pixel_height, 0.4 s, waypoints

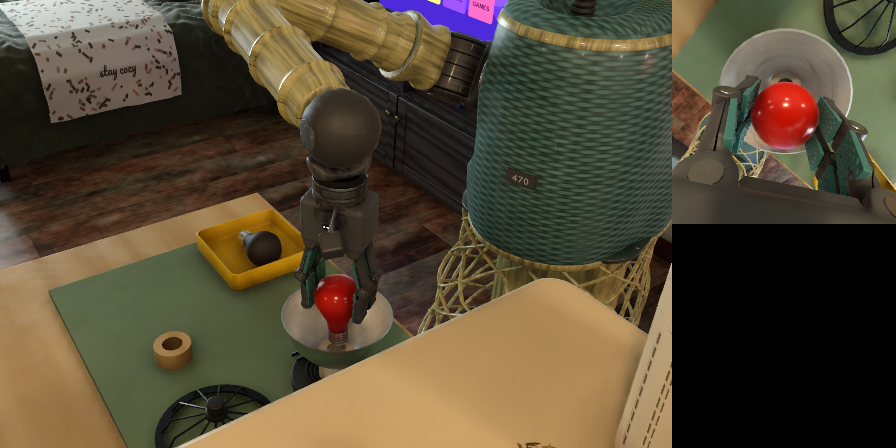R 9 572 721, 0 100 1, -91 0 41, 57. Camera 731, 1 54 84, 100 -1 0

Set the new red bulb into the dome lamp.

R337311131500500500497
